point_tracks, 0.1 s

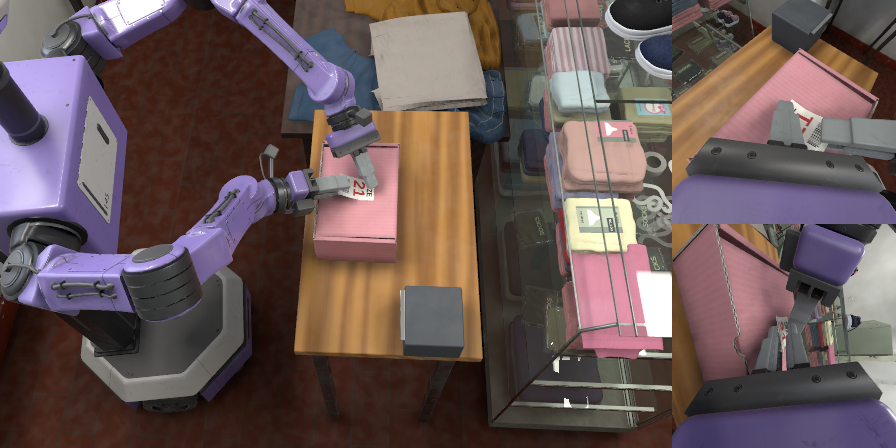R 10 -79 1260, 88 -17 45, 35 -41 -84, 12. L 71 -87 1265, 39 90 21, -90 42 -14, 0. Camera 1196, -5 -47 -88
0: (285.8, 192.6, 1.206)
1: (336.9, 187.7, 1.273)
2: (342.6, 180.3, 1.246)
10: (347.2, 126.1, 1.240)
11: (365.6, 182.7, 1.264)
12: (374.3, 178.7, 1.267)

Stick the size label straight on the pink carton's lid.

0: (277.3, 191.8, 1.202)
1: (328.3, 187.5, 1.272)
2: (334.2, 180.3, 1.245)
10: (347.7, 127.1, 1.243)
11: (365.6, 183.6, 1.267)
12: (374.4, 179.5, 1.270)
